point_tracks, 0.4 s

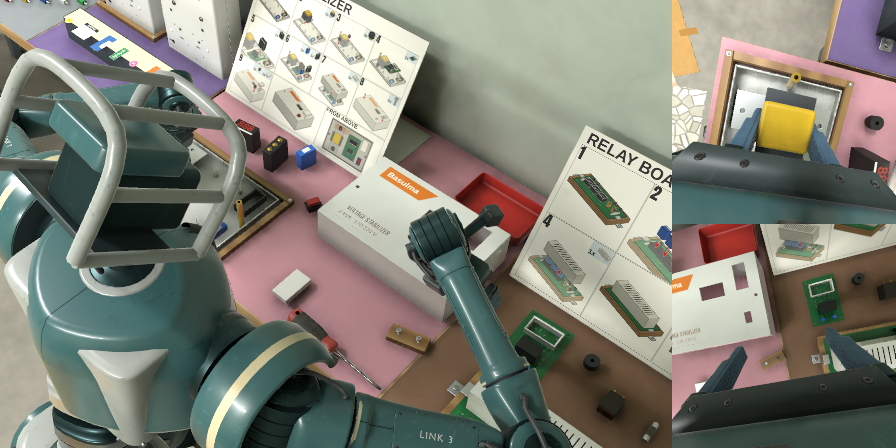R 192 90 1295, 28 36 89, 75 50 -44, 110. L -329 -137 1638, -26 44 86, 67 -56 49, 56. Base. Camera 1214, 0 -65 -76
0: (447.0, 256.3, 1.188)
1: (426.3, 259.3, 1.324)
2: (495.1, 304.3, 1.267)
10: (171.1, 118.7, 1.535)
11: (180.4, 142.4, 1.657)
12: (150.4, 162.8, 1.620)
base: (0.000, 0.000, 0.000)

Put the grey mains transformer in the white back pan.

0: (447.3, 257.1, 1.187)
1: (426.4, 259.9, 1.322)
2: (495.3, 304.9, 1.266)
10: (171.5, 120.0, 1.535)
11: (178.7, 144.6, 1.654)
12: (152.6, 162.4, 1.622)
